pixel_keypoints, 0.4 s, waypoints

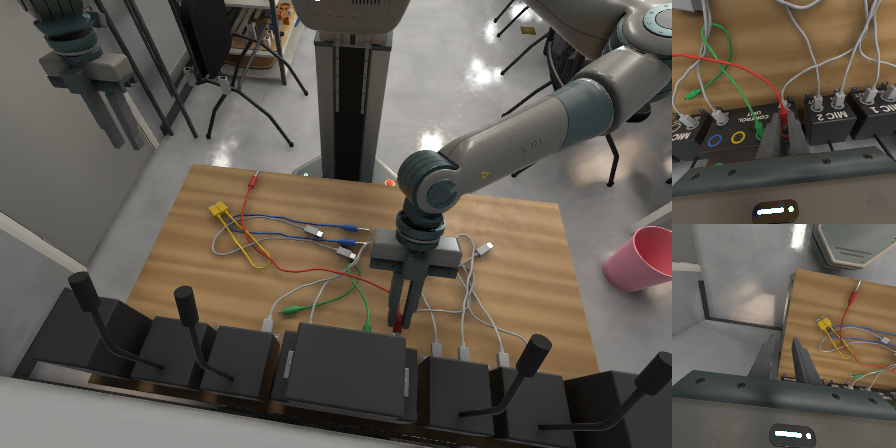R -421 -167 676, -2 66 75, 99 11 -7, 30. L 110 164 584, -6 85 52, 99 12 -7, 14. Base. Camera 693, 0 -52 -85

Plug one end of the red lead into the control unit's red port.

R261289500 L574569488567651490555648488 B500500500
